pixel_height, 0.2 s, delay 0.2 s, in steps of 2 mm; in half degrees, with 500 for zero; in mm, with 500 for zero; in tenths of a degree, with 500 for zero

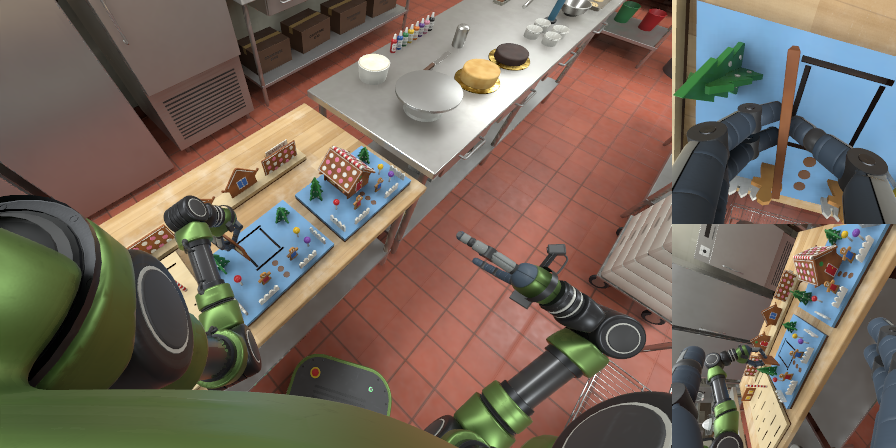R 285 526 254, -57 36 74, 60 80 7, 126, tips 0 -75 146, 12 74 147, -12 74 147. L -333 801 413, -6 100 -6, 57 8 82, 1, tips 0 10 145, 12 -8 147, -12 -8 146. Base. Camera 1773, 0 86 51, 100 0 0

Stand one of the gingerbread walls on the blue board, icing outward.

R473248623500500500500t500500500 L240246472500516499499t500485493i500513494m500510495 B500500500
